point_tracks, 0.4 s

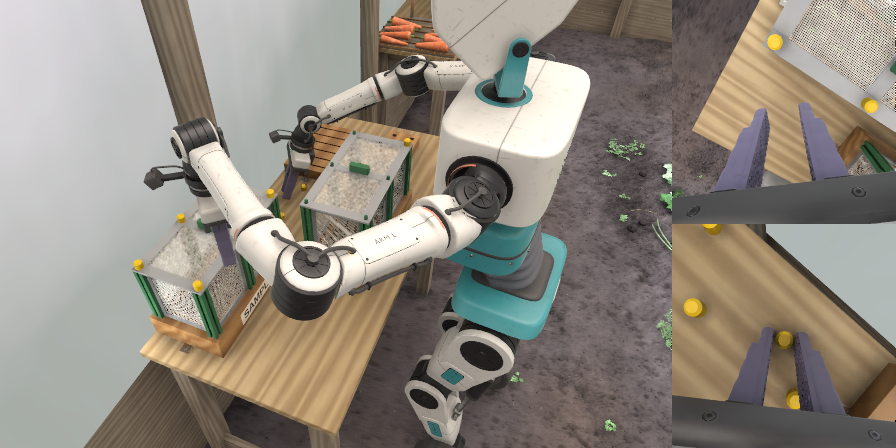R -150 -98 1547, -30 72 63, -16 -69 71, 23. L -210 53 984, 4 71 70, -30 -66 69, 32. Base. Camera 1025, -4 -71 -70
0: (295.4, 159.1, 1.472)
1: (286.1, 195.3, 1.532)
2: (284.8, 186.2, 1.563)
10: (213.3, 204.5, 0.900)
11: (224.2, 241.3, 1.002)
12: (228.3, 260.2, 0.965)
base: (0.000, 0.000, 0.000)

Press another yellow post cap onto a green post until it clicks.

0: (295.2, 157.4, 1.467)
1: (285.5, 191.2, 1.536)
2: (284.9, 187.0, 1.550)
